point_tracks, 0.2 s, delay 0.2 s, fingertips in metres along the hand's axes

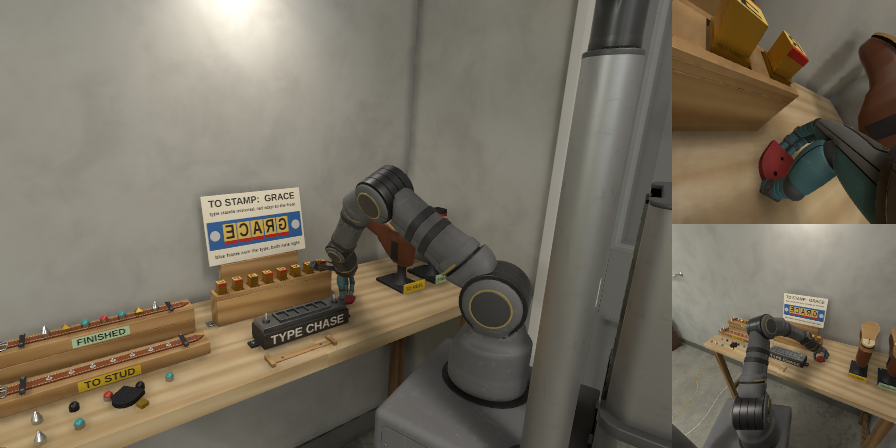R 27 213 1195, -2 97 26, 28 -25 93, 44, tips 13 12 105, 17 68 105, 3 69 105. Base. Camera 527, 2 -97 -26
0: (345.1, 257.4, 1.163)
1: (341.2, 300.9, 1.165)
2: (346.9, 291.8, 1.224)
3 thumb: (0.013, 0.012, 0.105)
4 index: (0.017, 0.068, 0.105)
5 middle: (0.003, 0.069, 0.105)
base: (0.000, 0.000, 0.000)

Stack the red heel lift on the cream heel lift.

0: (345.5, 247.6, 1.156)
1: (342.3, 290.4, 1.164)
2: (346.7, 283.7, 1.210)
3 thumb: (0.015, 0.033, 0.101)
4 index: (0.017, 0.054, 0.103)
5 middle: (0.003, 0.061, 0.104)
